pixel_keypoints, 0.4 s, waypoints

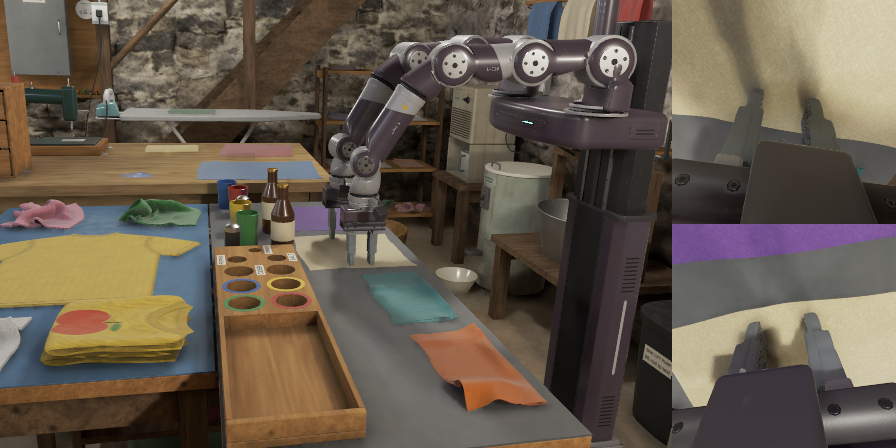R 13 23 1614, -3 96 28, 98 -3 21, 36. L 57 79 1426, -3 96 28, 98 -3 20, 36. Base. Camera 486, 3 -96 -28

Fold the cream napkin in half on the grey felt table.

R506447501492514500516513501 L526476500534550500514552501 B500500500
